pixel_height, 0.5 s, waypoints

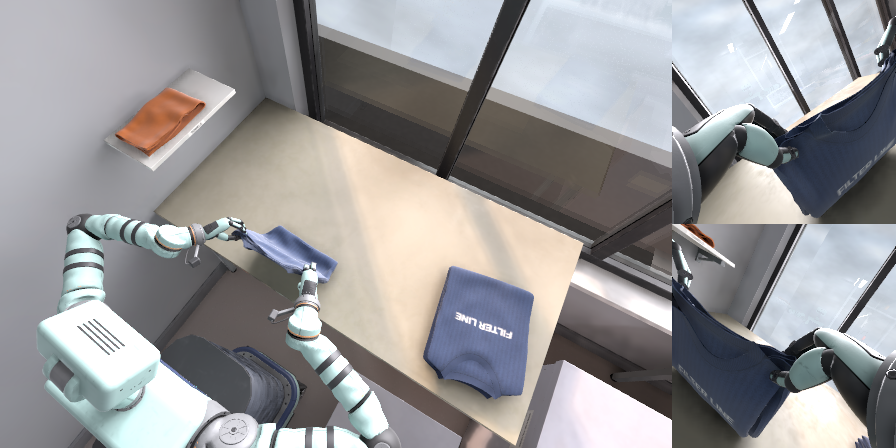R -116 912 311, -18 83 53, 31 -46 83, 5, tips 14 32 103, 18 49 105, 3 50 104. L -314 912 436, 55 83 7, -61 46 -64, 2, tips 13 -31 104, 17 -46 105, 3 -45 104. Base. Camera 1151, -3 89 46, 100 3 0

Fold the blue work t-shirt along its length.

R300269292484499509495t501513495i500491497m500496498 L234229291484500510498t502484494i500511496m500503499 B500500500
